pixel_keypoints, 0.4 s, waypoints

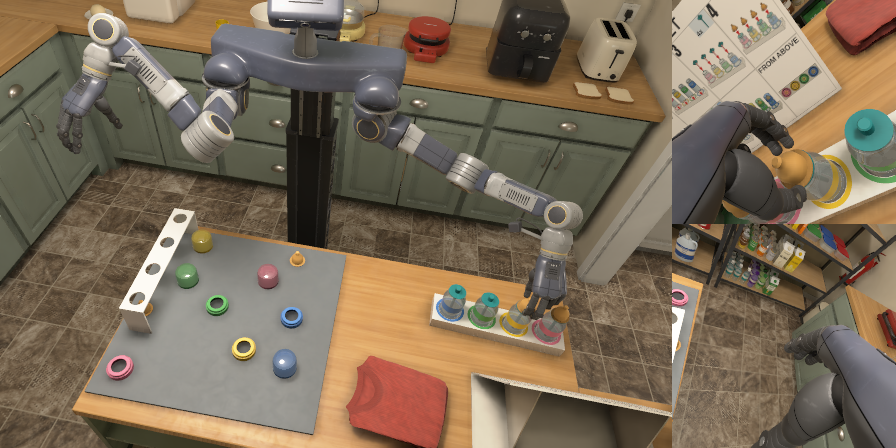R -557 -205 1109, -6 68 73, -57 58 -59, 96, tips 15 -12 123, 21 106 124, 4 106 125, -13 107 122, -28 104 102. L 482 198 1190, -7 68 73, 19 -71 67, 41, tips 15 -19 125, 24 -74 126, 6 -75 126, -10 -40 66, -21 -39 60. Base. Camera 1113, 7 -68 -73

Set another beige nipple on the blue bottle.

R245300500283351500240385500 L707558474686589475688616478t500499500i500500500m500501500r500500500l500500500 B500500500
